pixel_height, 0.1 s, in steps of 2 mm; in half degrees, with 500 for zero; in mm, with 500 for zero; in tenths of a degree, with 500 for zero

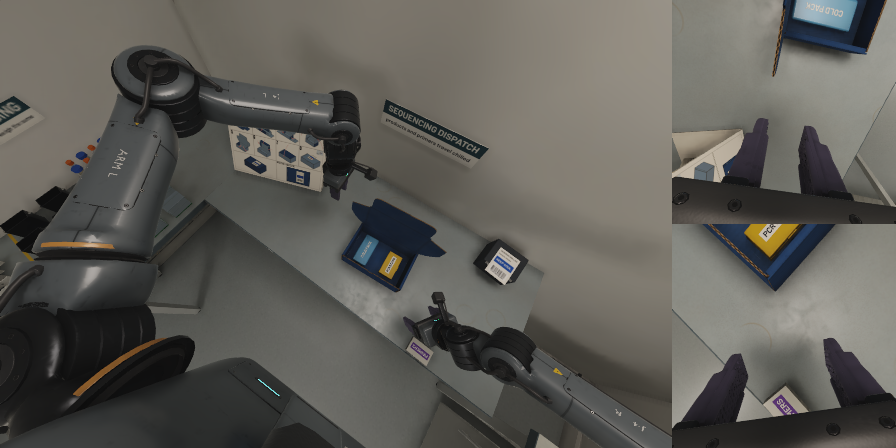R 256 740 2, -11 95 29, 93 0 35, 76. L 9 613 369, 0 100 0, -51 0 -86, 32. Base. Camera 1665, 0 92 39, 100 0 0

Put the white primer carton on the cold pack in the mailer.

R427336462500467500500 L338190526500500500500 B500500500
